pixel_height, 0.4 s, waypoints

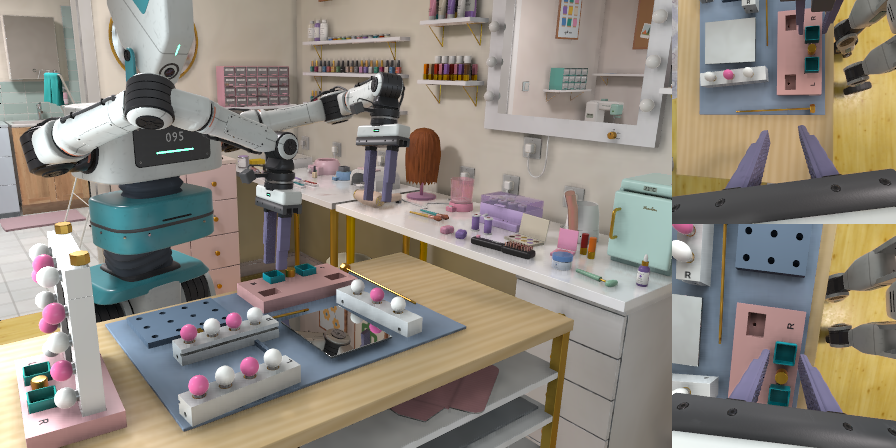R -134 425 1226, -6 99 -8, -56 4 83, 47. L 99 297 1327, -8 97 -23, -69 11 72, 47. Base. Camera 503, 0 27 96, 100 -1 0

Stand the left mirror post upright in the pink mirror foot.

R277250101508504465500 L376195205 B500500500
